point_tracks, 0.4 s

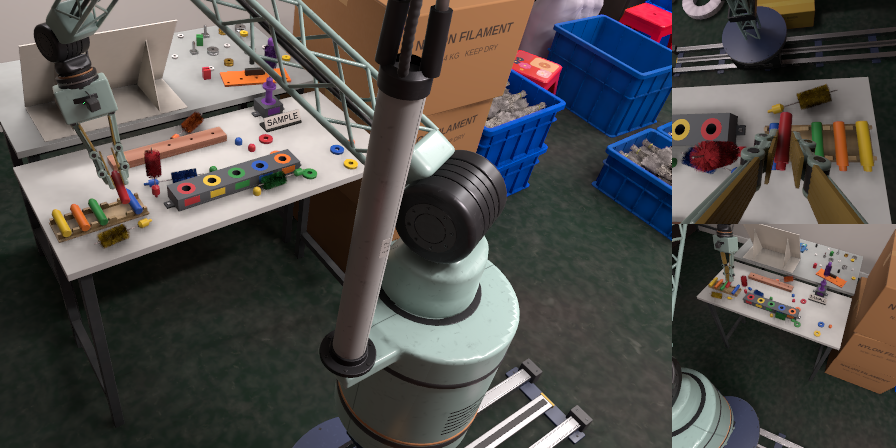R -541 -117 1516, 17 85 49, -89 35 -29, 20. Base. Camera 1858, 11 -74 -67
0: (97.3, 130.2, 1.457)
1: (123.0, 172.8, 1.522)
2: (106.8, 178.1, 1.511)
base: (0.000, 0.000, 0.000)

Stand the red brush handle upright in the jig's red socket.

0: (105.3, 130.7, 1.409)
1: (133.0, 167.3, 1.498)
2: (119.1, 172.2, 1.493)
